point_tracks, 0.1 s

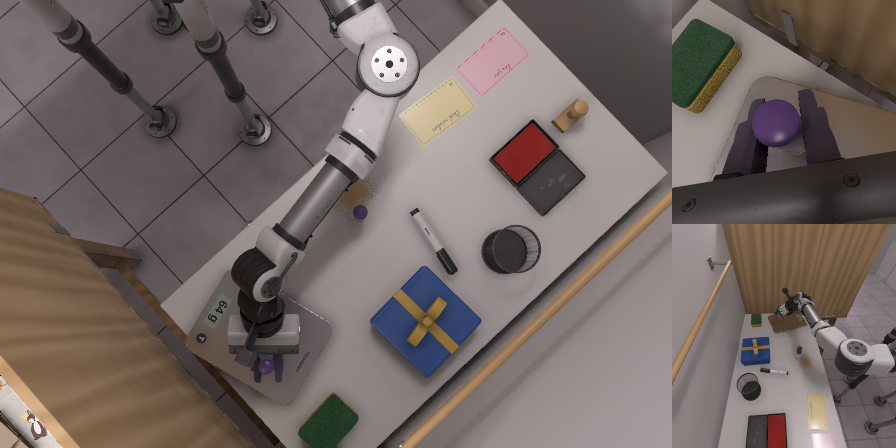R -115 253 1229, 0 79 62, -100 0 0, 24. Camera 1322, 0 -9 -100
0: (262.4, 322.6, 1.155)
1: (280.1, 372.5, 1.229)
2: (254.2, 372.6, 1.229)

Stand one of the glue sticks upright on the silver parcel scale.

0: (262.5, 322.6, 1.155)
1: (292.0, 372.6, 1.229)
2: (242.4, 372.6, 1.229)
